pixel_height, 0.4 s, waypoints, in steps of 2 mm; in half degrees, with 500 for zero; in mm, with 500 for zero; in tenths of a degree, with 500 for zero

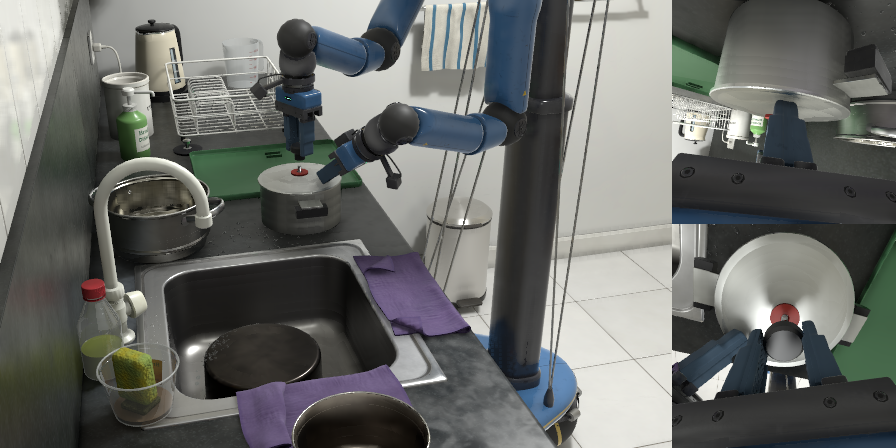R -81 568 1579, 0 100 0, -65 0 76, 37. L -28 615 1538, -63 63 45, -59 -1 -81, 0. Base. Camera 1630, 0 43 90, 100 1 0

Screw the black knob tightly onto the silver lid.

R298148529500500500463 L324178503500500498501 B500500500
